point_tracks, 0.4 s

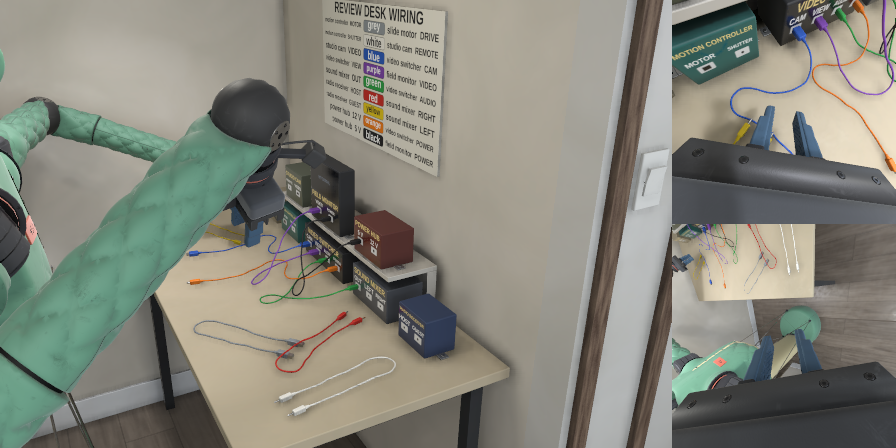R -125 5 882, -14 59 79, 52 73 -45, 30. L -301 -32 2085, 62 78 12, -30 37 -88, 26. Base. Camera 890, -1 -92 -39
0: (247.4, 169.1, 0.787)
1: (236.6, 213.4, 0.893)
2: (253.0, 239.8, 0.871)
10: (219.3, 184.6, 2.071)
11: (239.9, 215.9, 2.065)
12: (245.9, 210.8, 2.105)
base: (0.000, 0.000, 0.000)

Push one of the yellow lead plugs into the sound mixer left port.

0: (247.2, 168.8, 0.787)
1: (236.4, 213.0, 0.894)
2: (252.8, 239.4, 0.871)
10: (206.2, 191.0, 2.159)
11: (221.6, 222.0, 2.132)
12: (231.0, 217.7, 2.167)
